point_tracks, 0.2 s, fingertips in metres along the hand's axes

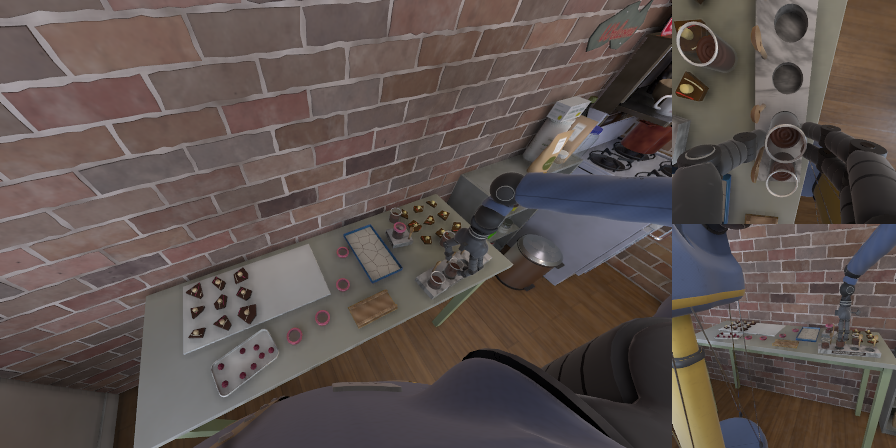R 461 150 898, 1 66 75, 50 65 -57, 43, tips 0 -33 176, 15 32 177, -15 33 178. Base. Camera 884, -1 -65 -76
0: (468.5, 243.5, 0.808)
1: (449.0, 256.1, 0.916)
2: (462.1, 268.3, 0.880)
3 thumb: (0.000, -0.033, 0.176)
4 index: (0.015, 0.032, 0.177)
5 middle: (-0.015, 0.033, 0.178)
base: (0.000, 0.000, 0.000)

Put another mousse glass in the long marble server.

0: (466.6, 245.4, 0.820)
1: (448.9, 259.1, 0.924)
2: (458.9, 268.4, 0.896)
3 thumb: (0.000, -0.021, 0.173)
4 index: (0.015, 0.025, 0.176)
5 middle: (-0.015, 0.023, 0.176)
base: (0.000, 0.000, -0.001)
